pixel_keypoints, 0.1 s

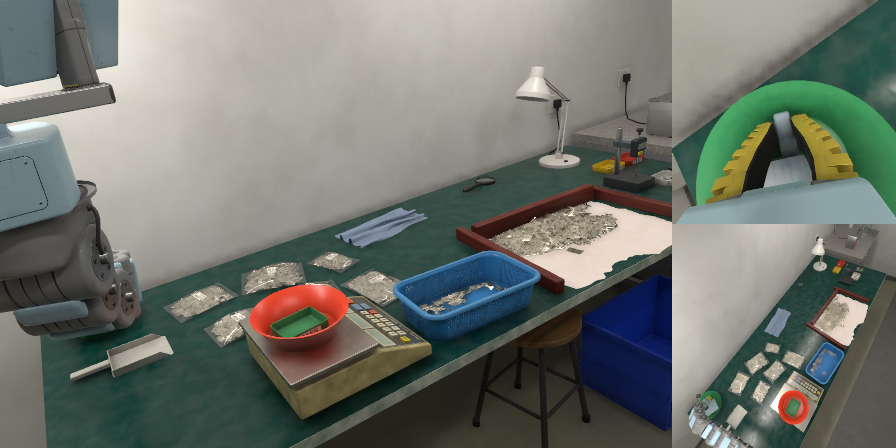R -690 241 1562, 3 62 78, 98 -18 10, 18. Base. Camera 1503, -13 -92 -37

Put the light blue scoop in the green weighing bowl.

R256590502267622502277620502 B500500500
